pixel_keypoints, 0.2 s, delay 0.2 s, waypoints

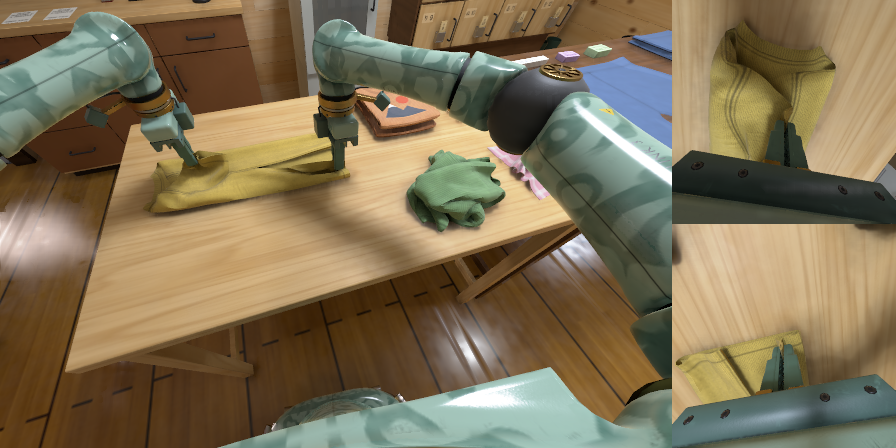R 5 -139 556, 1 63 78, 30 74 -60, 3. L -316 -143 532, -2 50 87, -31 -83 47, 3. Base. Head -11 56. Camera 410, 0 -56 -83

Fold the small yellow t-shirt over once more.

R500333513499406507503413515 L327337547359403536359411542
